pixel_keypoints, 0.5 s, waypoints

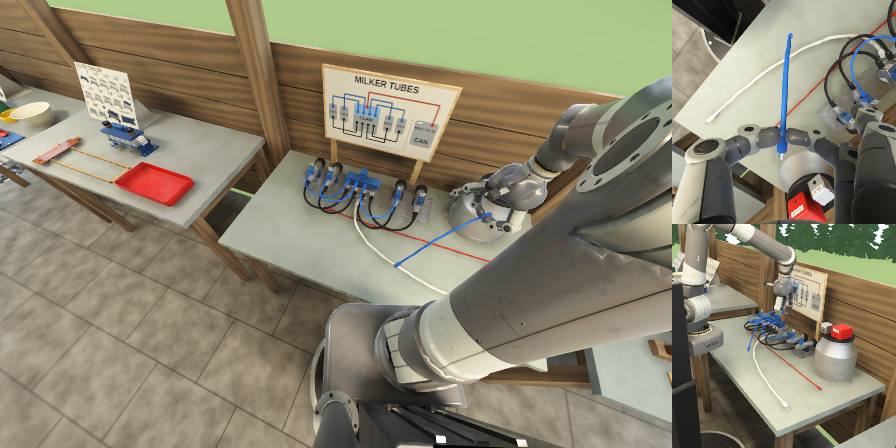R 411 -20 632, -11 52 85, -35 -82 45, 5, tips 0 -16 156, 30 94 177, 0 12 159, -30 94 177. Base. Head 2 56. Camera 863, 0 -56 -83

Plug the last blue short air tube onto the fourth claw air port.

R602429555580471553577466541t500516491i500500500m500474483r500500500 B500500500 E500500
